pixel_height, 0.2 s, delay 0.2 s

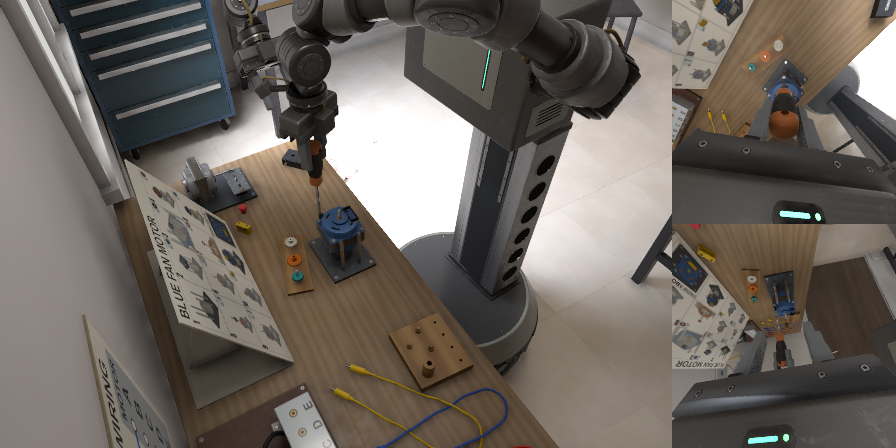R -147 617 935, 36 73 -58, 85 0 53, 51. L -73 621 743, 0 100 0, 58 0 81, 32. Base. Camera 895, -4 74 68, 100 5 0

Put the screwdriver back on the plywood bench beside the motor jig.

R280099277 L312155277500398500468 B500500500
